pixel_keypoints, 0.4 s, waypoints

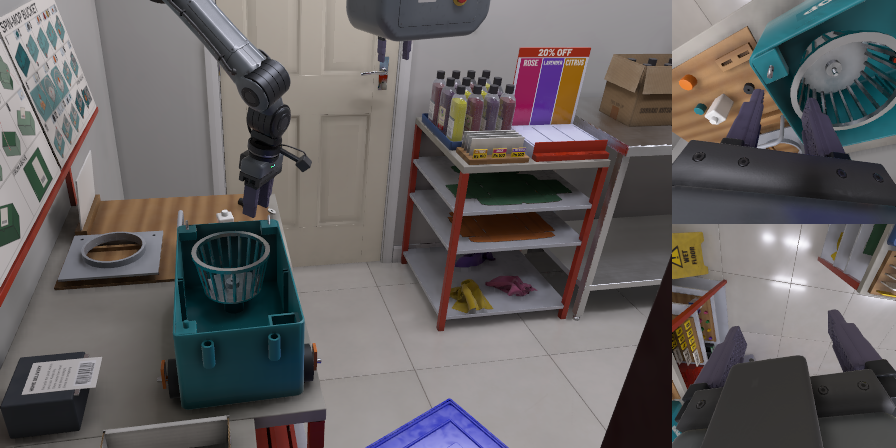R 200 -579 2025, -4 88 48, 86 -22 47, 94. L -172 -40 1263, -19 83 53, -41 42 -81, 44. Base. Camera 795, 4 -88 -48

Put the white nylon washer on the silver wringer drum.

R559196500 L440394618424467611432451609 B500500500
